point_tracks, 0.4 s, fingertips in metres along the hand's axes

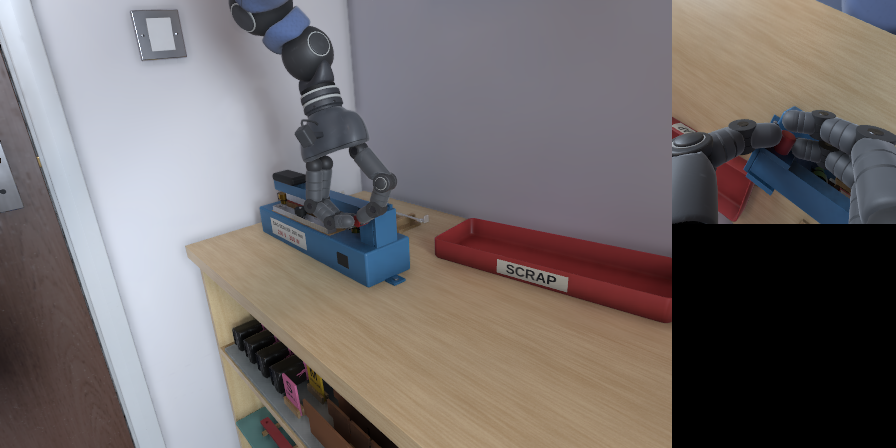R 34 1 671, 29 96 6, -80 20 57, 5, tips 0 -14 157, 15 8 159, -15 19 160. Camera 339, -10 -93 -35
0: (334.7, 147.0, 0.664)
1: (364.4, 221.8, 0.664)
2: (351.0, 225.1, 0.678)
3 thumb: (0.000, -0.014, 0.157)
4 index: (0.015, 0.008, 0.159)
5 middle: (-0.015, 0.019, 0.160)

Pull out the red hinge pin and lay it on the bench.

0: (329.1, 148.1, 0.658)
1: (357.7, 223.8, 0.660)
2: (346.8, 226.5, 0.671)
3 thumb: (0.000, -0.006, 0.153)
4 index: (0.015, 0.003, 0.157)
5 middle: (-0.015, 0.011, 0.156)
